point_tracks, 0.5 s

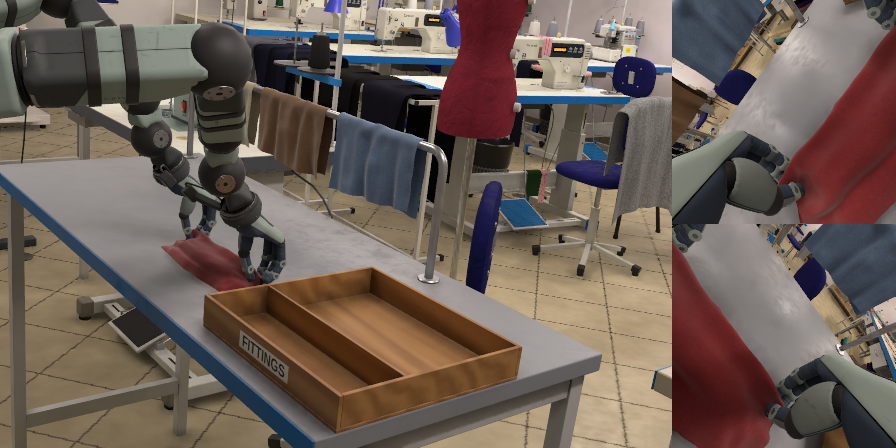R -132 84 1412, -15 96 25, 75 -5 66, 4, tips 13 33 103, 17 49 105, 4 50 105, -11 49 102. L -255 21 1572, -15 95 26, -84 1 -55, 7, tips 12 -30 104, 17 -49 105, 3 -49 105, -10 -50 102. Base. Camera 1354, 9 -95 -30
0: (263.4, 203.4, 1.382)
1: (248.0, 275.0, 1.404)
2: (259.9, 273.6, 1.420)
3: (0.013, 0.033, 0.103)
4: (0.017, 0.049, 0.105)
5: (0.004, 0.050, 0.105)
6: (-0.011, 0.049, 0.102)
10: (201.7, 170.5, 1.541)
11: (187.3, 234.8, 1.564)
12: (201.1, 234.5, 1.579)
13: (0.012, -0.030, 0.104)
14: (0.017, -0.049, 0.105)
15: (0.003, -0.049, 0.105)
16: (-0.010, -0.050, 0.102)
base: (0.000, 0.000, 0.000)

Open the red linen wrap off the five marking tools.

0: (263.5, 192.3, 1.375)
1: (247.2, 264.8, 1.396)
2: (265.4, 262.1, 1.419)
3: (0.013, 0.025, 0.105)
4: (0.017, 0.055, 0.106)
5: (0.004, 0.054, 0.105)
6: (-0.011, 0.054, 0.102)
10: (201.8, 160.3, 1.535)
11: (187.2, 225.3, 1.558)
12: (205.1, 224.4, 1.577)
13: (0.012, -0.024, 0.104)
14: (0.017, -0.054, 0.105)
15: (0.003, -0.053, 0.105)
16: (-0.010, -0.054, 0.102)
